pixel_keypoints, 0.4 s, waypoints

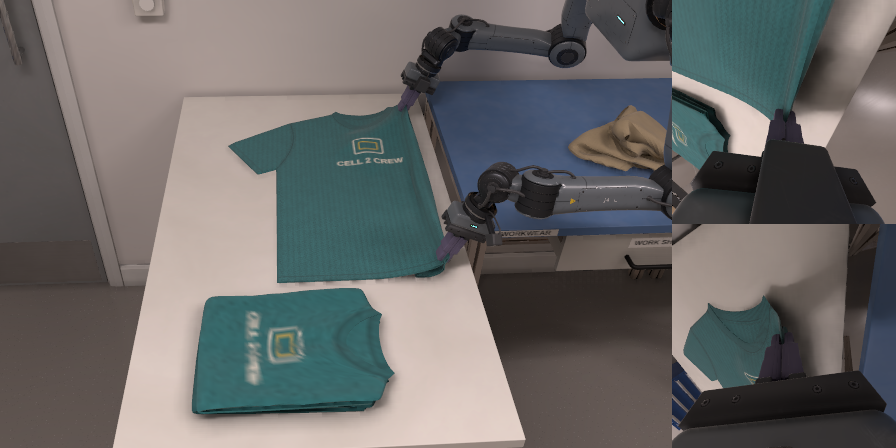R 193 -334 1944, -43 71 56, 90 29 32, 5. L 234 64 1475, -43 71 56, 90 29 33, 5. Base. Camera 1845, 2 -76 -64

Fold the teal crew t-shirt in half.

R595278506570329507576332505 L646492508618552506612548508 B500500500
